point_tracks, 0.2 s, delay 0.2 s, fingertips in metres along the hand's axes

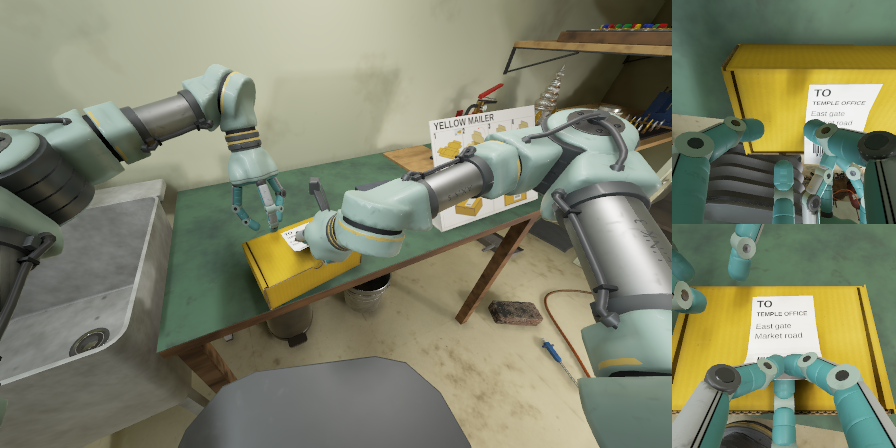R -46 38 499, -38 17 91, 92 17 35, 0, tips 0 -6 146, 6 3 146, -7 4 146. L -142 -5 500, 16 90 40, 47 -43 77, 39, tips 0 28 147, 24 -14 147, -24 -14 147. Base. Head -7 39. Camera 448, 0 -77 -63
0: (334.8, 233.4, 0.390)
1: (308.5, 240.2, 0.495)
2: (317.6, 241.6, 0.502)
3 thumb: (0.000, -0.006, 0.146)
4 index: (0.006, 0.003, 0.146)
5 middle: (-0.007, 0.004, 0.146)
10: (250.1, 163.7, 0.451)
11: (276.9, 215.0, 0.522)
12: (257.5, 226.9, 0.477)
13 thumb: (0.000, 0.028, 0.147)
14 index: (0.024, -0.014, 0.147)
15 middle: (-0.024, -0.014, 0.147)
base: (0.000, 0.000, 0.000)
head: (-0.119, 0.682)

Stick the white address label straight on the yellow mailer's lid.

0: (336.7, 238.5, 0.392)
1: (310.2, 244.3, 0.498)
2: (319.2, 245.6, 0.505)
3 thumb: (0.000, 0.005, 0.140)
4 index: (-0.007, -0.004, 0.137)
5 middle: (0.007, -0.004, 0.137)
10: (283.0, 172.4, 0.496)
11: (303.7, 218.5, 0.567)
12: (288.2, 229.8, 0.521)
